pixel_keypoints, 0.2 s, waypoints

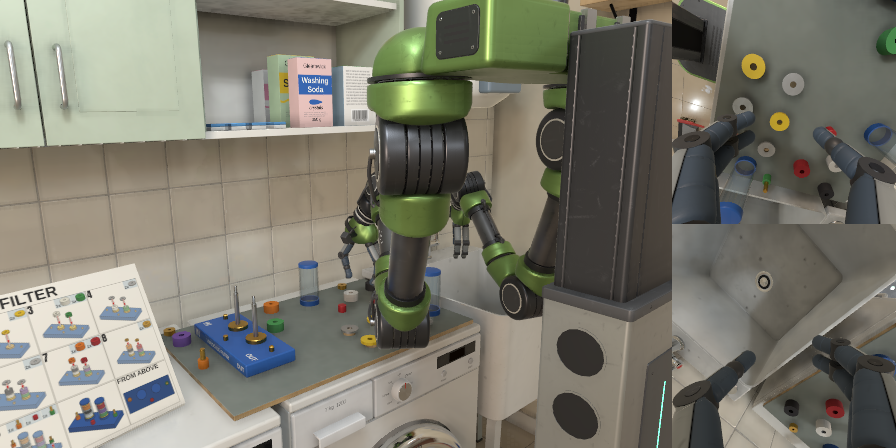R 368 69 1503, 4 90 43, -6 43 -90, 62, tips 0 -40 146, 12 39 147, -12 39 147. L 66 130 1256, 3 98 21, -79 -11 61, 63, tips 0 41 145, 12 -39 147, -12 -39 147. Base. Camera 546, -3 -98 -21

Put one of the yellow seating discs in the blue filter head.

R623492503618534506622556500t500499500i500500500m500500500 L524520504511584506540593503t500500500i500500500m500500500 B500500500
